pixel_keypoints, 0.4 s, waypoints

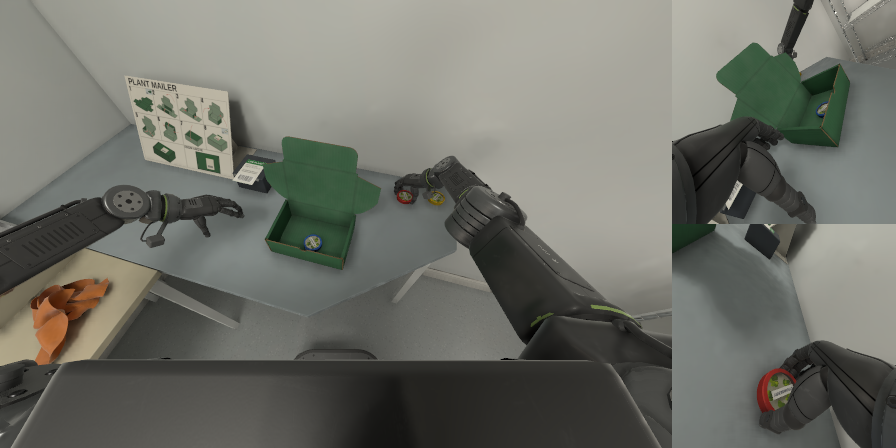R 250 -101 821, 0 56 83, -70 -59 40, 53, tips 13 5 104, 18 70 105, 3 71 105, -11 66 102, -23 75 92. L -299 0 599, 15 46 87, -82 55 -15, 81, tips 12 10 103, 18 -89 104, 3 -90 105, -11 -90 102, -23 -88 86. Base. Head 0 56. Camera 638, 0 -56 -83

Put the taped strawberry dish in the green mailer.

R581406436577453447564440441t500508500i500495500m500497500r500499500l499500500 L356461499373513501403485499t500500500i500500500m500501500r500501500l500501500 B500500500
